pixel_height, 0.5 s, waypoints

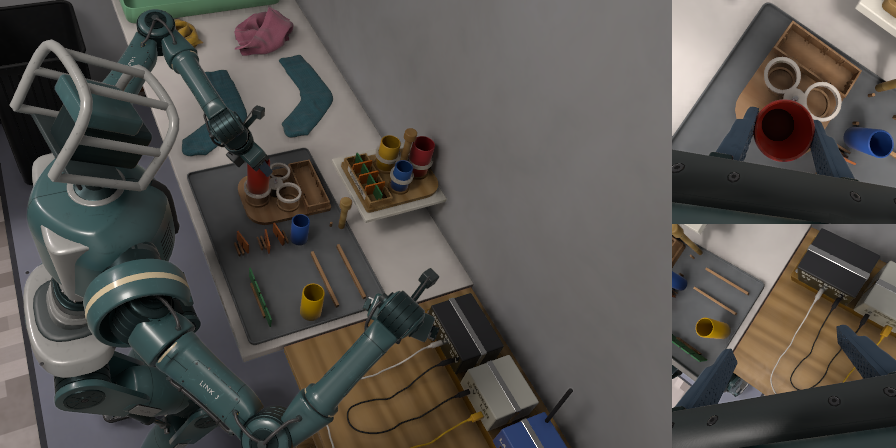R 249 1089 650, 19 86 47, 92 1 -40, 110. L -54 1221 1156, 35 88 32, 68 0 -73, 55. Base. Camera 1369, 9 78 62, 99 -11 0

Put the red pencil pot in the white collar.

L258174108500500500497 B500500500
